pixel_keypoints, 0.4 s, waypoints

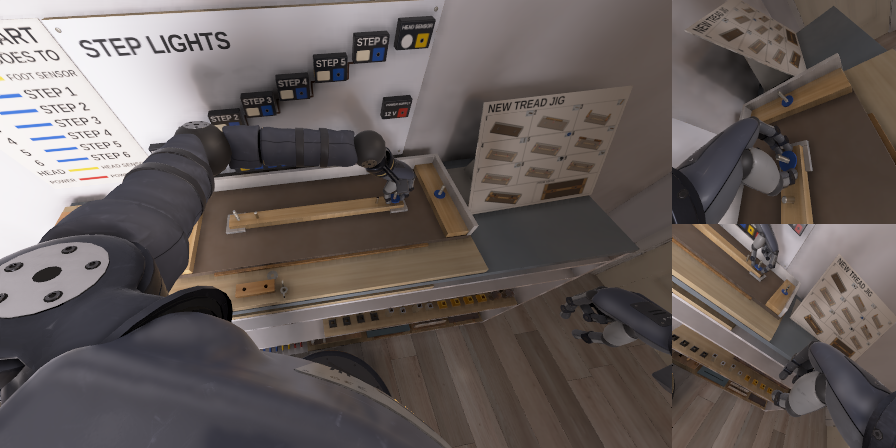R 434 181 452, 0 56 83, -12 -82 55, 8, tips 15 30 125, 15 63 126, 6 43 74, -10 40 66, -21 39 59. L 164 -75 689, 0 56 83, -87 40 -27, 24, tips 15 -27 124, 24 -65 125, 6 -66 125, -10 -43 56, -22 -42 51. Base. Head 26 56. Camera 1469, 0 -56 -83

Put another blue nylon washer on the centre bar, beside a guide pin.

R801618500741660496729633503t500500500i500500500m500500500r500500500l500500500 L567410500550464499565453502t500504500i500496500m500495500r500500500l500500500 B500500500 E499500
